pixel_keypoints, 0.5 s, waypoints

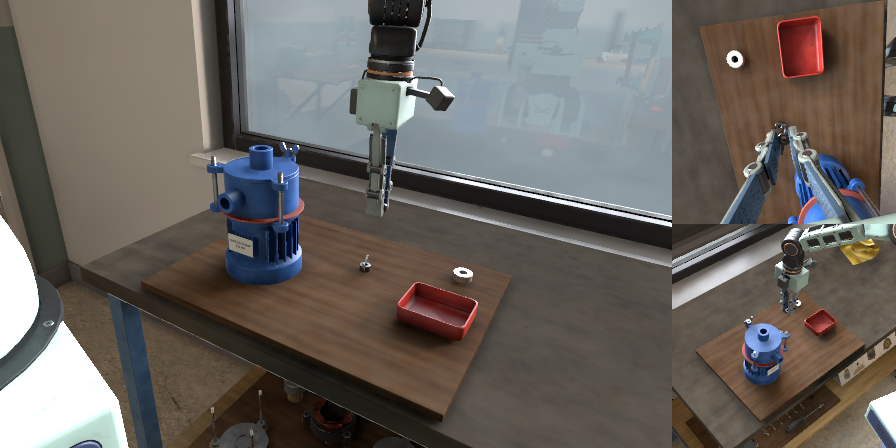R 65 -37 728, -5 90 42, -39 37 -84, 16. Base. Camera 423, 4 -90 -42

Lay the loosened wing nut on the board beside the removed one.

R576442579572538567565547582 B500500500
